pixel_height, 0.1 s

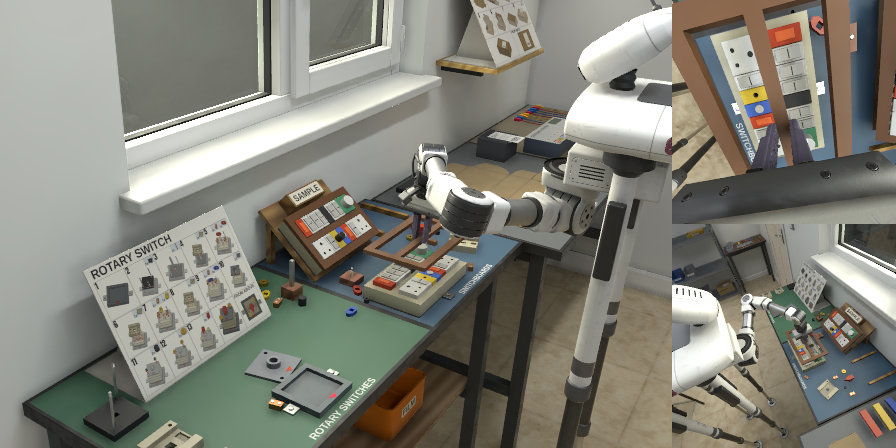R 245 826 1721, -5 100 3, -83 -5 55, 17. Base. Camera 971, 1 42 91, 100 -3 0

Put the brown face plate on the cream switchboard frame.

R419245121500500500483 B500500500
